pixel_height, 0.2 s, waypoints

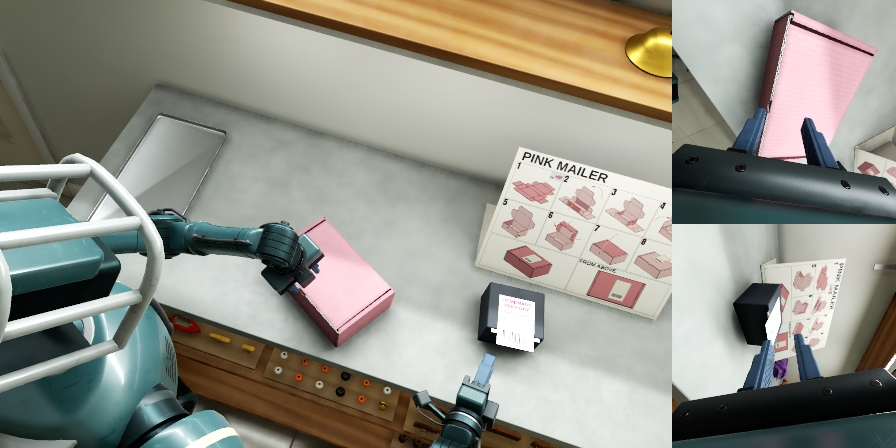R 365 1063 383, 49 18 85, -12 -95 27, 26. L 11 1054 556, 23 95 22, 71 -32 62, 46. Base. Camera 1186, 6 84 55, 100 -7 0

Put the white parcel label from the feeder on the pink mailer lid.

R504367114513499514500 L303277132 B500500500
